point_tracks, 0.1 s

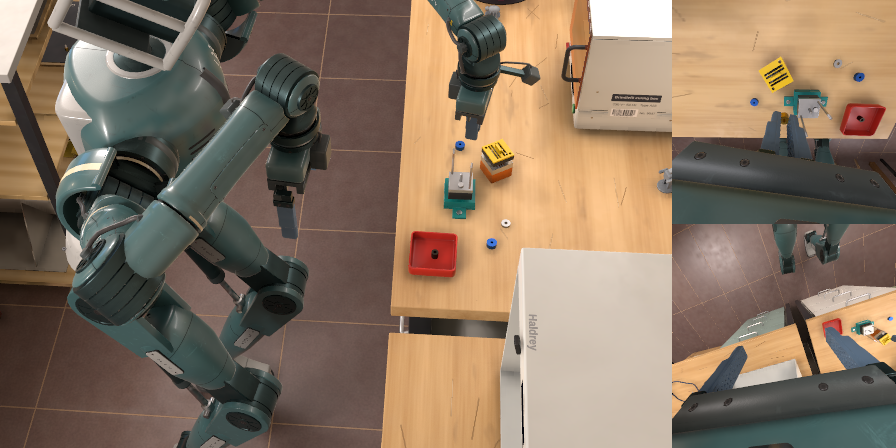R -49 -39 1388, 4 61 79, 20 -79 59, 110. L 237 -165 1777, 4 60 80, -30 77 -57, 11. Base. Camera 1448, -4 -61 -79
0: (292.0, 134.3, 1.293)
1: (288.0, 232.2, 1.350)
2: (309.1, 158.2, 1.426)
10: (477.0, 78.0, 1.681)
11: (470.1, 134.1, 1.768)
12: (474.1, 121.5, 1.785)
base: (0.000, 0.000, 0.000)

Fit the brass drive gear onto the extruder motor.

0: (291.8, 134.5, 1.292)
1: (287.8, 232.4, 1.350)
2: (308.9, 158.3, 1.426)
10: (470.1, 91.3, 1.655)
11: (463.3, 145.1, 1.745)
12: (467.8, 137.1, 1.756)
